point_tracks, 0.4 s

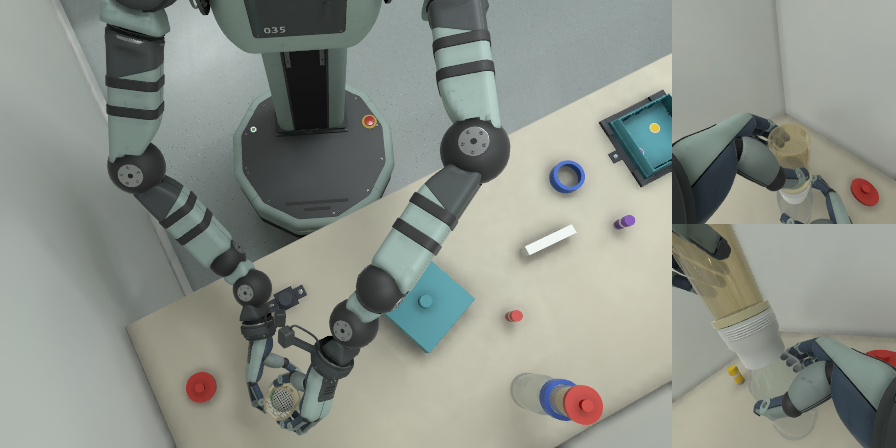R -90 308 1002, 70 68 21, -67 73 -15, 64, tips 13 2 104, 18 78 106, 4 78 105, -10 78 102. L -85 281 868, -67 27 69, -17 -96 21, 43, tips 13 -12 104, 17 -67 105, 3 -67 106, -11 -63 102. Base. Camera 1906, 1 -21 -98
0: (237.5, 350.2, 0.976)
1: (301.3, 374.3, 1.008)
2: (270.0, 409.8, 0.996)
3: (0.013, 0.002, 0.104)
4: (0.018, 0.078, 0.106)
5: (0.004, 0.078, 0.105)
6: (-0.010, 0.078, 0.102)
10: (331.9, 396.5, 0.786)
11: (278.2, 380.2, 0.875)
12: (284.1, 421.2, 0.862)
13: (0.013, -0.012, 0.104)
14: (0.017, -0.067, 0.105)
15: (0.003, -0.067, 0.106)
16: (-0.011, -0.063, 0.102)
base: (0.000, 0.000, 0.000)

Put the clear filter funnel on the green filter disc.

0: (237.3, 350.4, 0.977)
1: (298.3, 377.7, 1.008)
2: (272.7, 406.8, 0.997)
3: (0.012, 0.029, 0.102)
4: (0.018, 0.064, 0.106)
5: (0.004, 0.072, 0.105)
6: (-0.010, 0.073, 0.102)
10: (331.8, 395.8, 0.787)
11: (277.8, 380.3, 0.876)
12: (284.6, 421.9, 0.862)
13: (0.013, -0.010, 0.104)
14: (0.017, -0.068, 0.105)
15: (0.003, -0.068, 0.106)
16: (-0.011, -0.064, 0.102)
